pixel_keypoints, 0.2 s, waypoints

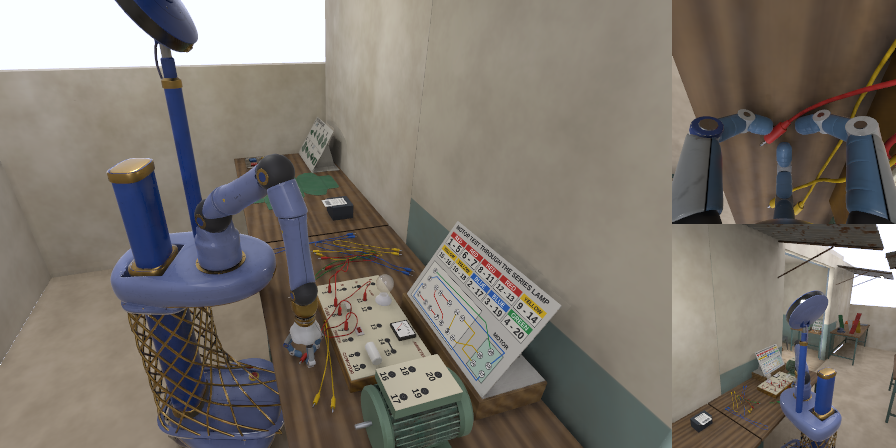R -89 403 1149, -1 88 48, 98 10 -16, 28, tips 0 -22 132, 19 11 133, -19 11 133. Base. Camera 909, 1 -88 -48

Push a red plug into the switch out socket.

R469656504464698503477701504t500500500i500500500m500500500 B500500500
